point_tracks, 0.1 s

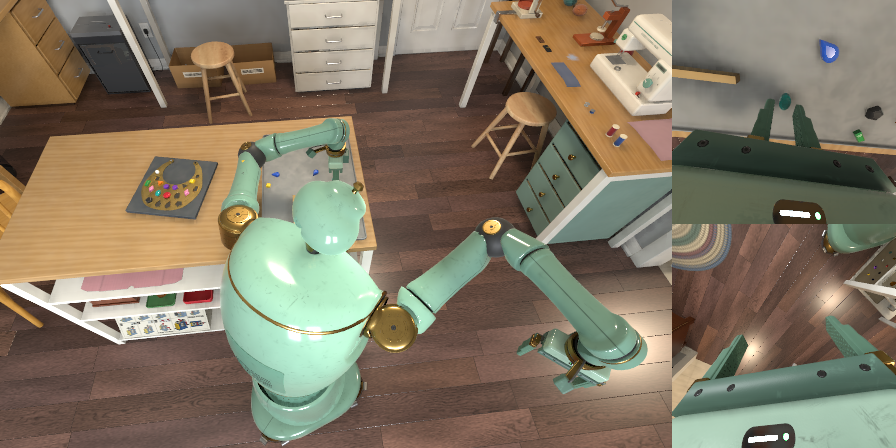R 471 314 772, -1 55 84, -83 -47 30, 110. L 0 -180 1275, 1 54 84, 0 -84 54, 27. Base. Camera 1009, 0 -54 -84
0: (580.2, 352.1, 0.671)
1: (578.5, 382.9, 0.752)
2: (519.0, 347.8, 0.791)
10: (334.6, 150.3, 1.174)
11: (335.0, 168.8, 1.287)
12: (335.0, 178.7, 1.262)
base: (0.000, 0.000, 0.000)

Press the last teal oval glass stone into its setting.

0: (580.1, 352.1, 0.671)
1: (578.4, 383.0, 0.752)
2: (518.9, 347.9, 0.791)
10: (334.4, 150.2, 1.174)
11: (334.8, 168.8, 1.288)
12: (334.8, 178.6, 1.262)
